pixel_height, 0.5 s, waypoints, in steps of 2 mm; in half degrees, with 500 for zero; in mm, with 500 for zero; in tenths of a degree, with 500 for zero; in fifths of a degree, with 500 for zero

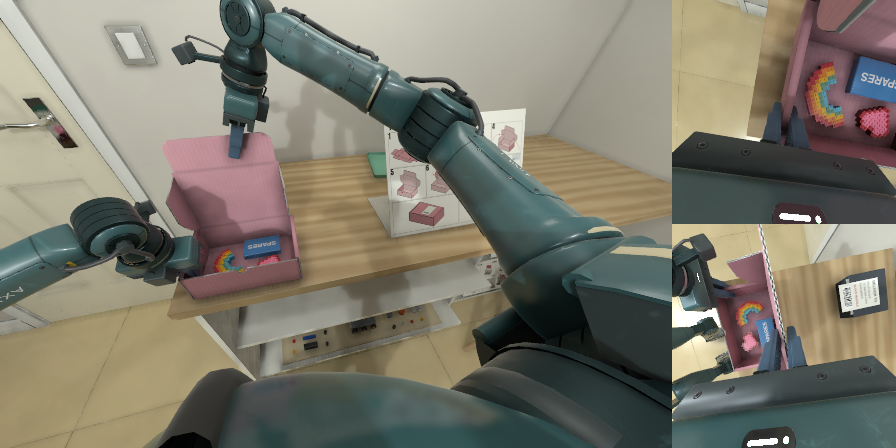R -202 189 433, -40 92 4, -23 -15 96, 10. L -308 394 283, -8 94 33, 97 0 23, 9. Base. Head -25 42. Camera 1241, 0 67 74, 100 0 0

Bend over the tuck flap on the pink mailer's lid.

R234148526505500501490 L189272424500500500491 B500500500
